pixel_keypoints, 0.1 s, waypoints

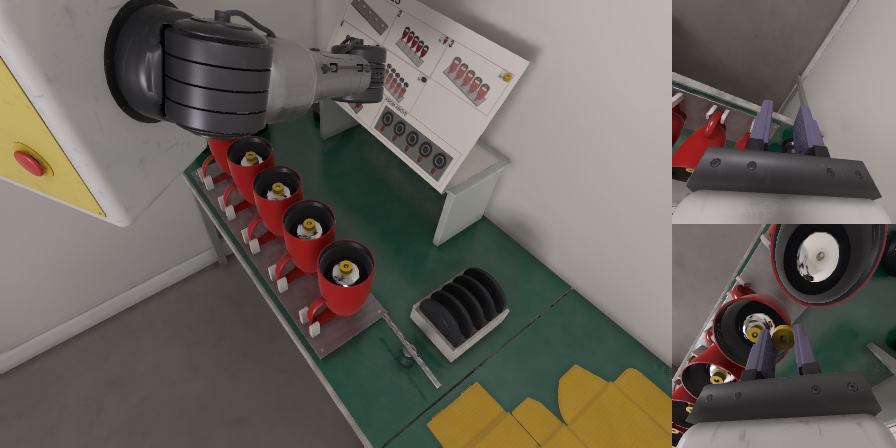R -233 -267 1096, -27 60 76, 6 -77 63, 25. L -588 -137 999, 0 63 78, -80 -47 38, 28. Base. Camera 1691, 0 -63 -78

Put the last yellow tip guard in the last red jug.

R393284549389341554392334539 L233354500252408500264421500 B500500500
